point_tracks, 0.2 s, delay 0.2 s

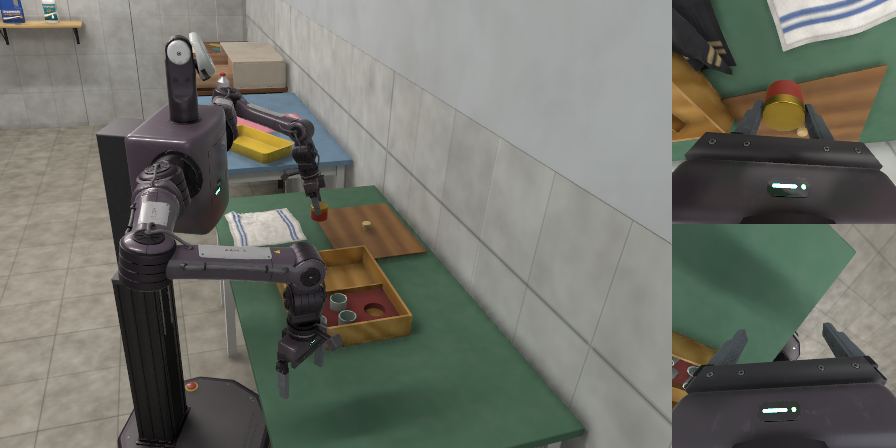R -73 328 1206, -5 88 48, -58 37 -73, 110. L -61 -59 1973, 21 86 46, 3 -48 88, 59. Base. Camera 1027, 5 -88 -48
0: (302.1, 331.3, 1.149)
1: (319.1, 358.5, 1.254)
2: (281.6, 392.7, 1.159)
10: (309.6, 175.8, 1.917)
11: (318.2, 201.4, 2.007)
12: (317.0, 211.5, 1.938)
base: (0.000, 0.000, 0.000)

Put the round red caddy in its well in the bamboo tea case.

0: (302.1, 331.3, 1.149)
1: (319.1, 358.4, 1.254)
2: (281.6, 392.6, 1.159)
10: (320.4, 187.4, 1.837)
11: (329.6, 214.6, 1.921)
12: (326.8, 224.3, 1.859)
